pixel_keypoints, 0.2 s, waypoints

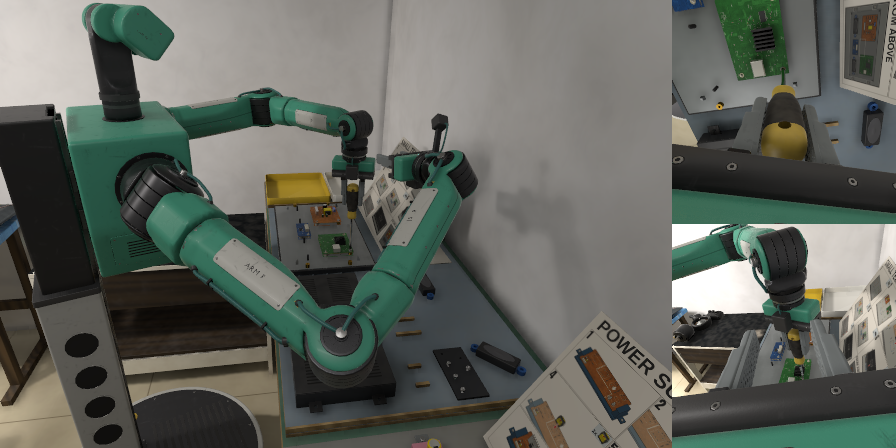R 126 -147 978, -41 -29 86, 91 -16 38, 49. L 46 -65 1219, -2 89 45, 99 9 -14, 33. Base. Camera 684, 3 -89 -45

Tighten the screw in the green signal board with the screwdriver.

R587414500 L517403501519467499513463502 B500500500
